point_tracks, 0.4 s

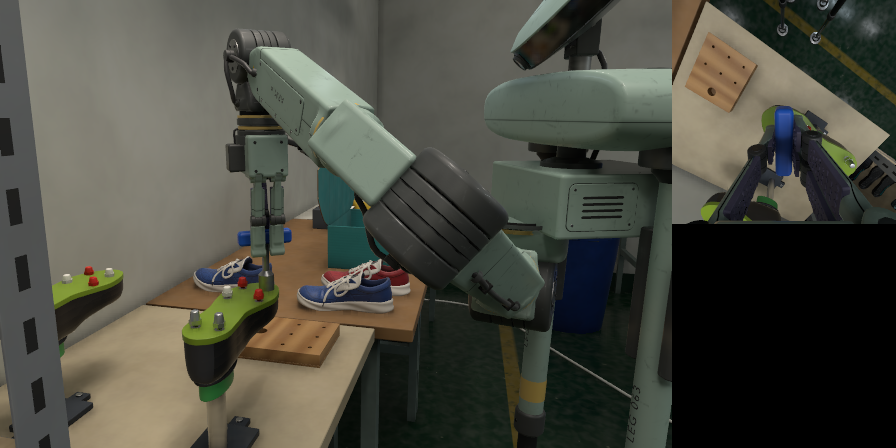R -99 24 728, 1 98 21, 33 19 -92, 16. Camera 420, 0 -98 -21
0: (261.3, 153.7, 0.703)
1: (261.9, 237.2, 0.745)
2: (267.2, 243.0, 0.711)

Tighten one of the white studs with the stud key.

0: (261.2, 149.8, 0.703)
1: (261.8, 234.9, 0.736)
2: (265.5, 238.0, 0.718)
